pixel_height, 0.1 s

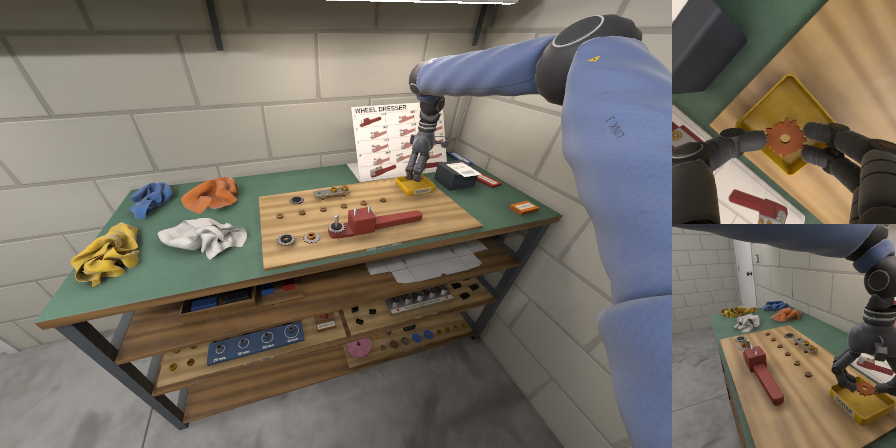R 314 451 902, 0 100 1, -52 1 -86, 41, tips 0 -32 159, 15 31 161, -15 32 161. Camera 511, 0 60 80, 100 0 0

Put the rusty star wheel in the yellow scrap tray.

R416178047500501500485t500508497i500494498m500494498
